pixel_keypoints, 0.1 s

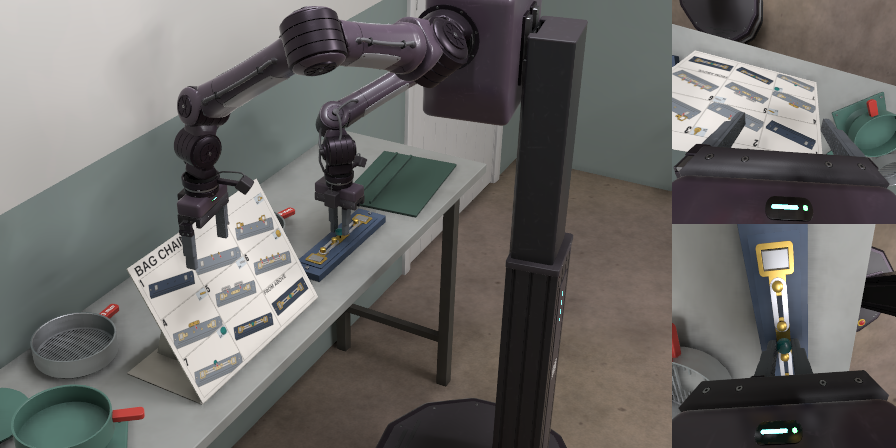R 9 10 2399, 2 87 50, 86 25 -45, 21. L -242 43 1880, 2 87 50, -38 47 -80, 110. Base. Camera 1259, -2 -87 -50

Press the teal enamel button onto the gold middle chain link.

R502441500500504498506508502 L366449500355558500387508500 B500500500
